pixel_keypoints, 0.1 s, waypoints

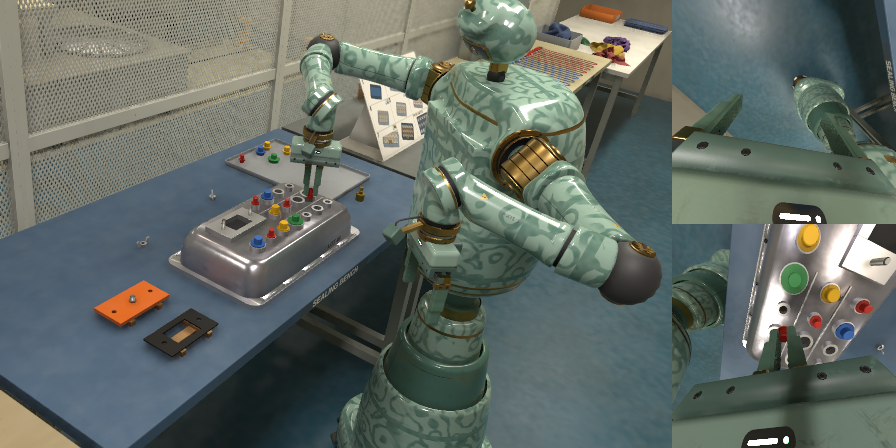R -58 -81 1543, -14 86 49, -99 -11 -8, 10. L 144 122 1130, -14 86 48, -22 -50 84, 110. Base. Camera 839, 15 -86 -48

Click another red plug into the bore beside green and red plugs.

R478397498476468497467466497 L598515500571572500596640501 B501500500
